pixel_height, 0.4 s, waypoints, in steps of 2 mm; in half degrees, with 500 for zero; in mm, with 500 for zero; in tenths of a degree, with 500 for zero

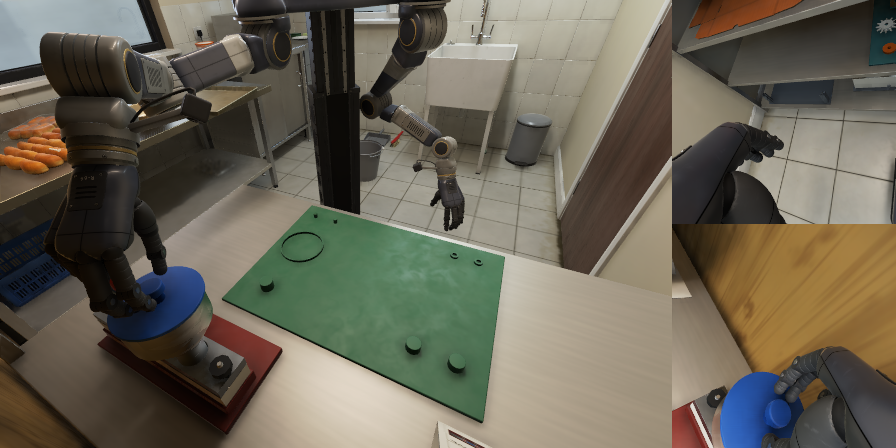R -234 265 234, 0 100 -1, 5 -1 -100, 40, tips 14 19 124, 24 74 125, 6 74 125, -10 40 65, -21 40 59. L 334 668 857, -5 98 20, -25 -21 95, 96, tips 15 12 123, 21 -106 124, 4 -106 125, -13 -107 122, -28 -104 102. Base. Camera 1321, -3 63 78, 100 6 0

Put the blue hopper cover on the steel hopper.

R140243551500500500501t500500500i500500500m500501500r500500501l500499501 B500500500
